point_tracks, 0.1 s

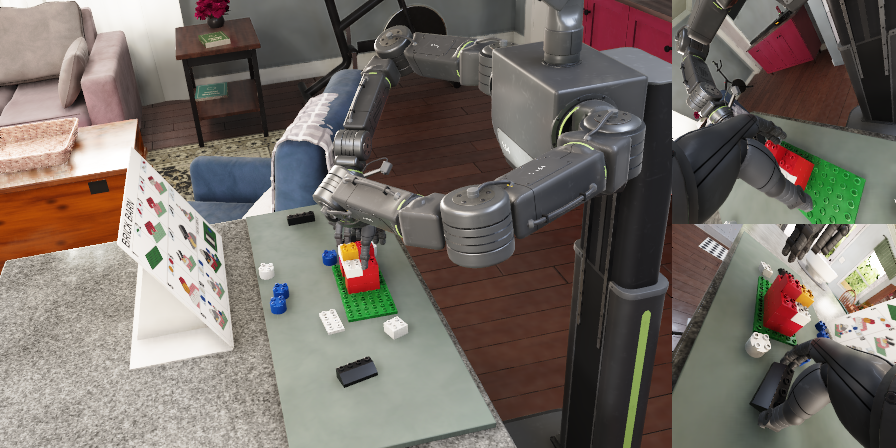R 33 27 1597, 10 86 50, -35 50 -79, 64, tips 13 1 105, 20 78 106, 5 78 105, -8 36 47, -18 35 43. L 68 51 1367, 10 86 50, -35 50 -79, 76, tips 12 5 105, 20 -83 106, 6 -83 105, -8 -34 55, -18 -33 50. Base. Camera 853, -9 -86 -50
0: (344.8, 187.4, 1.537)
1: (356.0, 225.9, 1.630)
2: (343.3, 245.3, 1.564)
3: (0.013, 0.001, 0.105)
4: (0.020, 0.078, 0.106)
5: (0.005, 0.078, 0.105)
6: (-0.008, 0.036, 0.047)
7: (-0.018, 0.035, 0.043)
10: (366.3, 194.2, 1.307)
11: (363.1, 263.7, 1.329)
12: (378.7, 237.1, 1.405)
13: (0.012, 0.005, 0.105)
14: (0.020, -0.083, 0.106)
15: (0.006, -0.083, 0.105)
16: (-0.008, -0.034, 0.055)
17: (-0.018, -0.033, 0.050)
base: (0.000, 0.000, 0.000)

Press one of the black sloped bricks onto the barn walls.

0: (338.7, 174.6, 1.536)
1: (352.6, 213.1, 1.631)
2: (334.2, 233.8, 1.560)
3: (0.013, -0.004, 0.105)
4: (0.020, 0.083, 0.106)
5: (0.005, 0.082, 0.105)
6: (-0.009, 0.036, 0.047)
7: (-0.018, 0.035, 0.045)
10: (356.1, 174.0, 1.375)
11: (352.8, 240.4, 1.397)
12: (368.3, 216.4, 1.473)
13: (0.012, 0.004, 0.105)
15: (0.005, -0.084, 0.105)
